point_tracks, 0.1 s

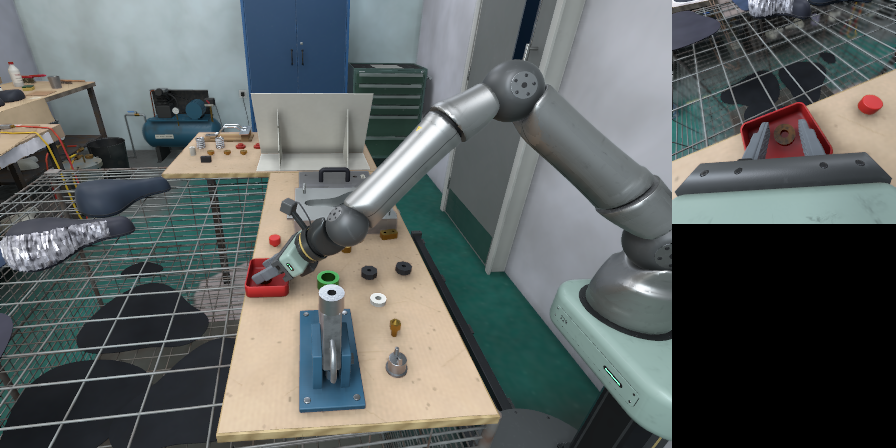R -150 98 771, -76 43 48, 27 -47 84, 41. Base. Camera 494, 2 -87 -49
0: (304.9, 247.1, 0.713)
1: (257.0, 278.5, 0.745)
2: (269.5, 261.9, 0.796)
base: (0.000, 0.000, 0.000)

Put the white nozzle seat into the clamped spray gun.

0: (309.0, 233.2, 0.695)
1: (259.7, 266.1, 0.727)
2: (272.3, 249.9, 0.778)
